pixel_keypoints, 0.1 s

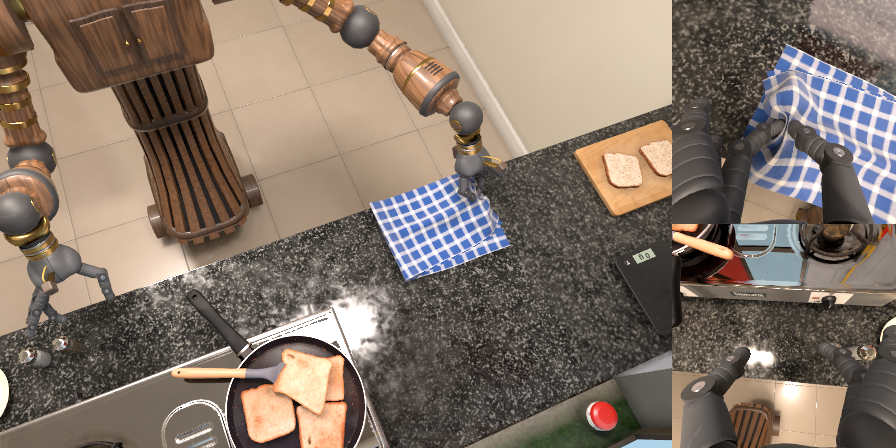R -507 164 1038, 24 78 57, -86 44 -24, 80, tips 0 -49 145, 23 103 129, 0 48 147, -23 103 129. L 364 -80 1341, 27 71 65, -74 59 -33, 1, tips 0 12 146, 23 -86 142, 0 -6 148, -23 -82 143. Camera 1257, 7 -37 -93

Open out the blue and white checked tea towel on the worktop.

R217554500275601501224638499t500499500i500501500m500500500r500501500 L634390483636448483639444482t500480490i500502501m500531482r500501501
